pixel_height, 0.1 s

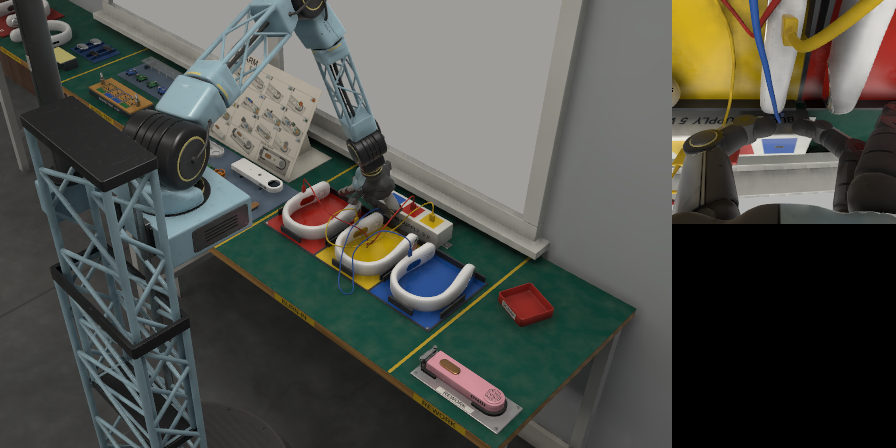R 133 1443 1891, 18 95 27, -71 -7 70, 19, tips 0 -22 158, 30 125 157, 0 20 160, -30 124 157. Base. Camera 1489, 0 62 78, 100 0 0

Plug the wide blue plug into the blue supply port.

R380209038503501497501t500500500i500500500m500500500r500500500 B500500500
